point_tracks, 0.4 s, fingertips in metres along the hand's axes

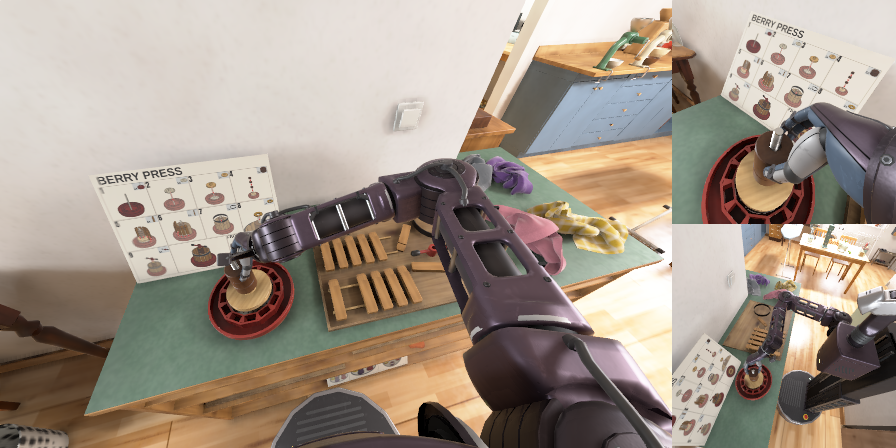R -210 91 490, -41 75 51, -47 -66 59, 40, tips 12 10 104, 21 63 105, 5 60 105, -8 36 47, -18 35 43. Base. Camera 1381, 0 -68 -74
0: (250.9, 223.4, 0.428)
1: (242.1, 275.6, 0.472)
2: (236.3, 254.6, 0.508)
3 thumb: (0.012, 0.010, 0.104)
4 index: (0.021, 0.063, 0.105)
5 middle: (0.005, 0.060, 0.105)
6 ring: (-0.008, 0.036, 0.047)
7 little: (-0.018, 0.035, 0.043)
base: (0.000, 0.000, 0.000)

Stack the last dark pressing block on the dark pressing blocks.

0: (249.9, 224.2, 0.427)
1: (240.4, 273.7, 0.475)
2: (236.0, 257.8, 0.501)
3 thumb: (0.012, 0.029, 0.101)
4 index: (0.019, 0.054, 0.104)
5 middle: (0.005, 0.051, 0.102)
6 ring: (-0.008, 0.035, 0.047)
7 little: (-0.018, 0.034, 0.044)
